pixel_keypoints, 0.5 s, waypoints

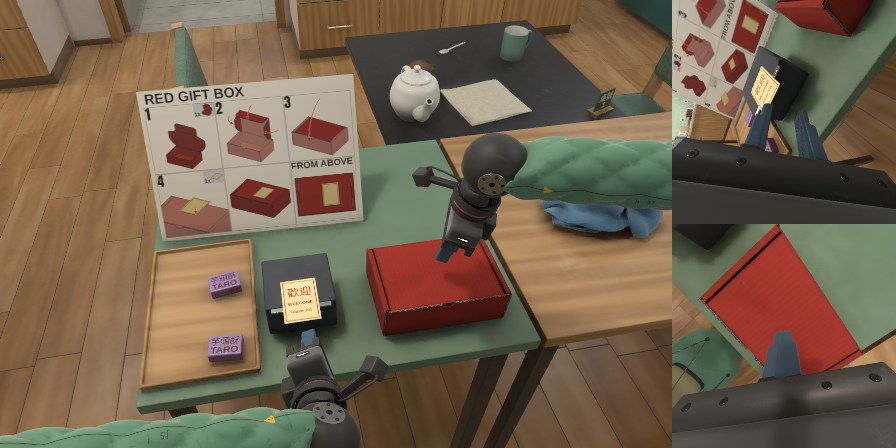R 182 50 858, -17 63 76, 27 -71 65, 0. L -34 188 770, -9 -28 96, 32 90 29, 30. Base. Camera 1566, -2 -71 -71

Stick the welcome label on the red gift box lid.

R617428532605512525604498525 L470737529467692524463649525 B500500500
